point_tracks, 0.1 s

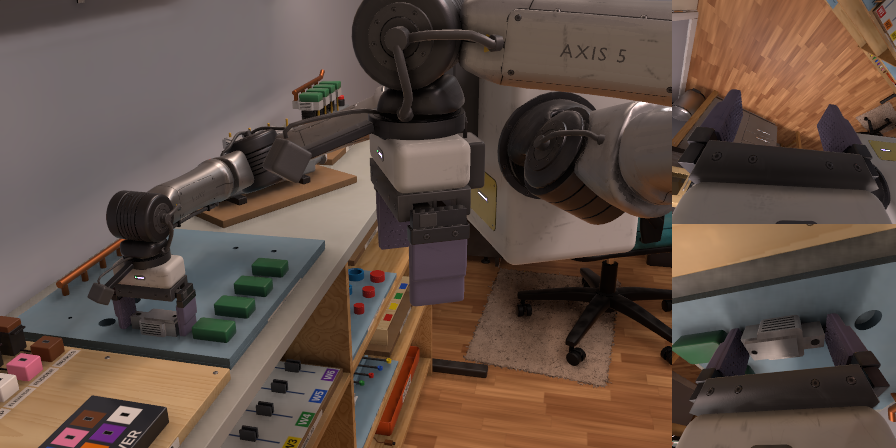R -277 149 1127, 5 93 37, -96 -7 29, 94. L 64 26 568, 5 93 37, -16 -36 92, 94. Base. Camera 1476, -5 -93 -37
0: (145.0, 248.4, 1.082)
1: (189.3, 322.9, 1.110)
2: (124.3, 315.4, 1.143)
10: (415.2, 104.8, 0.524)
11: (399.0, 229.6, 0.621)
12: (437.5, 288.5, 0.516)
base: (0.000, 0.000, 0.000)

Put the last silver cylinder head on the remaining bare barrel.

0: (145.1, 248.1, 1.083)
1: (177.6, 321.5, 1.116)
2: (135.5, 316.7, 1.137)
